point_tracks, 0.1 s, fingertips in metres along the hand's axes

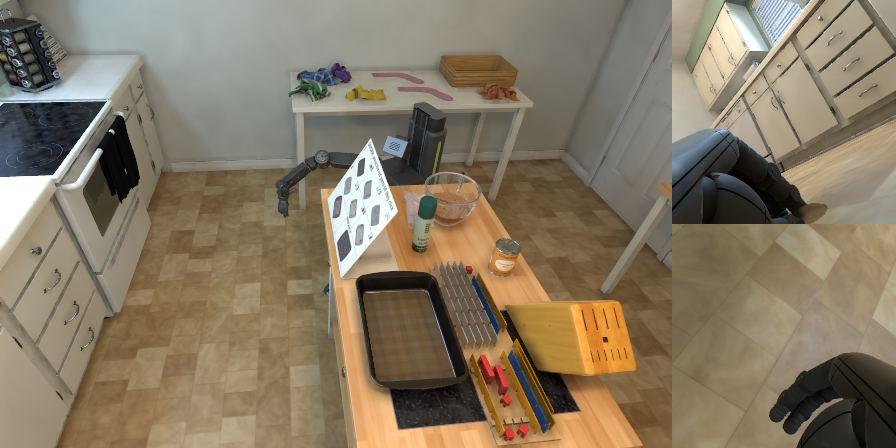R -310 -77 2642, 0 32 95, -4 95 -32, 30, tips 13 18 105, 20 60 105, 5 61 105, -8 34 55, -18 33 50. L -60 393 2438, -69 71 12, 36 20 91, 0, tips 13 -34 103, 20 -42 105, 5 -43 104, -8 -33 50, -17 -33 45. Base. Camera 1894, 3 -77 -64
0: (283.6, 203.9, 2.528)
1: (286.2, 207.1, 2.650)
2: (285.6, 214.5, 2.634)
3 thumb: (0.013, 0.018, 0.105)
4 index: (0.020, 0.060, 0.105)
5 middle: (0.005, 0.061, 0.105)
6 ring: (-0.008, 0.034, 0.055)
7 little: (-0.018, 0.033, 0.050)
10: (338.9, 276.1, 2.424)
11: (325.3, 290.5, 2.447)
12: (324.0, 290.3, 2.429)
13 thumb: (0.013, -0.034, 0.103)
14 index: (0.020, -0.042, 0.105)
15 middle: (0.005, -0.043, 0.104)
16 ring: (-0.008, -0.033, 0.050)
17 little: (-0.017, -0.033, 0.045)
base: (0.000, 0.000, 0.000)

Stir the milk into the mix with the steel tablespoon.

5 middle: (0.005, 0.060, 0.106)
6 ring: (-0.008, 0.033, 0.055)
10: (339.0, 274.0, 2.413)
11: (325.3, 288.5, 2.436)
12: (324.0, 288.3, 2.418)
13 thumb: (0.019, -0.068, 0.081)
14 index: (0.014, -0.022, 0.094)
15 middle: (0.003, -0.025, 0.092)
16 ring: (-0.008, -0.034, 0.049)
17 little: (-0.018, -0.034, 0.044)
